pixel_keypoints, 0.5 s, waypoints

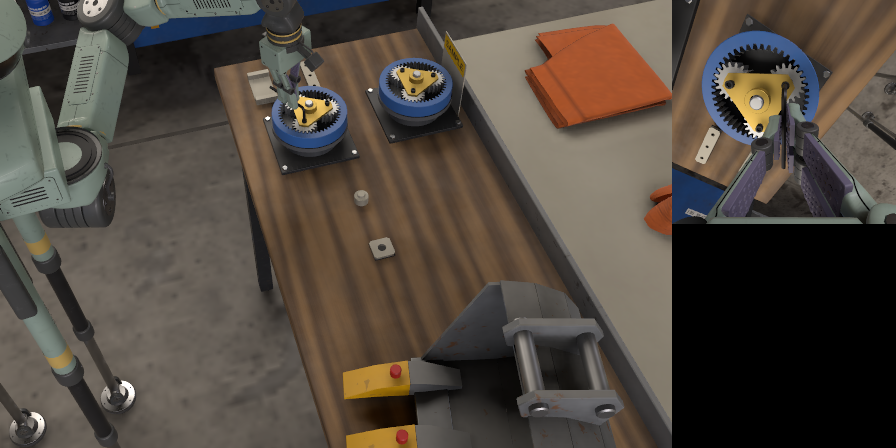R -88 -249 1526, 3 60 80, -67 60 -43, 4. Base. Camera 1181, 0 -62 -79

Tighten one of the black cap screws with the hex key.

R467227507476303499468301509 B500500500
